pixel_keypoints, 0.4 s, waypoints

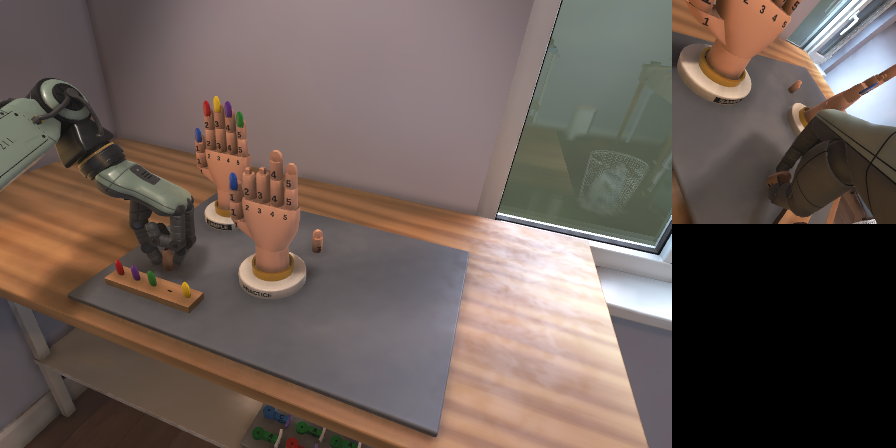R -280 51 674, -4 93 36, 99 1 10, 5, tips 19 37 149, 21 71 151, 8 53 89, -13 48 79. Base. Camera 1206, 6 -85 -52

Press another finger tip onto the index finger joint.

R324435495326539495339539495t503522493i504479491m500500494r500501495 B500500500
